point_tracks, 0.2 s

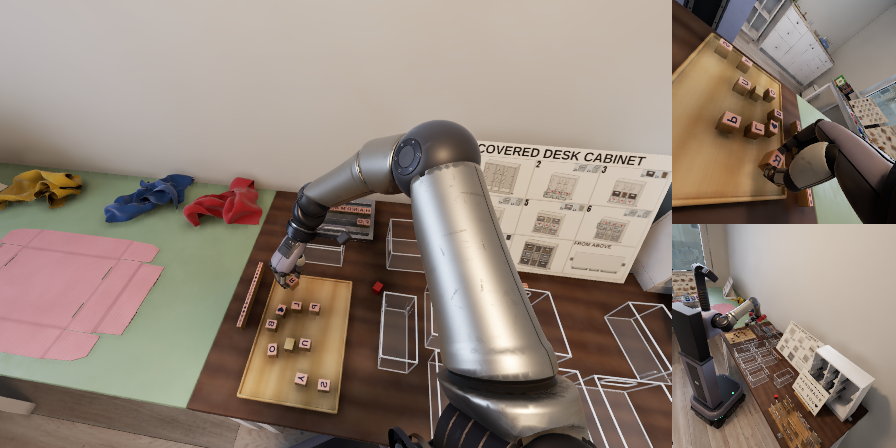R -100 128 634, -2 67 74, -66 55 -52, 9, tips 13 24 105, 13 53 105, 6 37 58, -8 34 52. Base. Head -20 49. Camera 611, 0 -65 -76
0: (285.0, 247.0, 0.546)
1: (295.4, 275.2, 0.642)
2: (286.0, 283.5, 0.627)
3: (0.013, 0.024, 0.105)
4: (0.013, 0.053, 0.105)
5: (0.006, 0.037, 0.058)
6: (-0.008, 0.034, 0.052)
base: (0.000, 0.000, 0.000)
head: (-0.349, 0.856)

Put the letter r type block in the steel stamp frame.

0: (281.8, 228.0, 0.505)
1: (291.9, 262.5, 0.599)
2: (284.8, 268.3, 0.589)
3: (0.014, 0.034, 0.102)
4: (0.015, 0.042, 0.102)
5: (0.006, 0.037, 0.056)
6: (-0.008, 0.034, 0.050)
head: (-0.346, 0.855)
